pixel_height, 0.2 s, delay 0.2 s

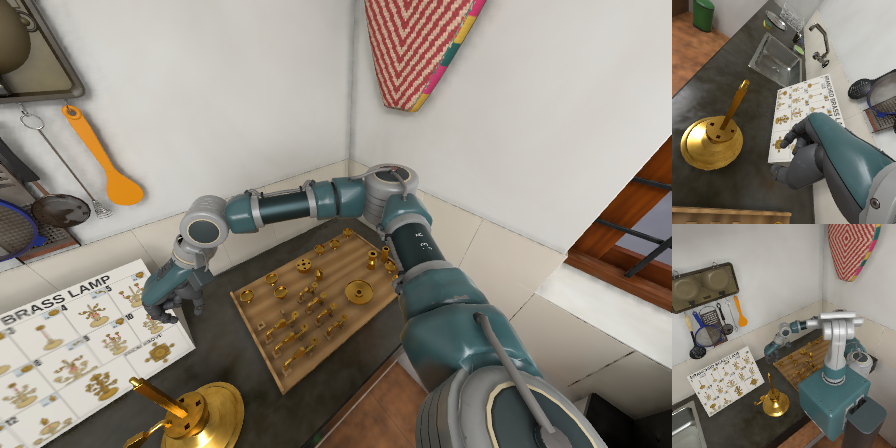R -305 423 245, -1 100 1, -91 -1 -42, 16, tips 15 25 125, 16 69 126, 7 44 74, -10 40 66, -21 39 59. Base. Head -40 38. Camera 700, 0 62 79, 100 0 0

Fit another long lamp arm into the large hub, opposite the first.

R238313207500571500499t500501500i500499500m500500500r500500500l500500499 B500500500
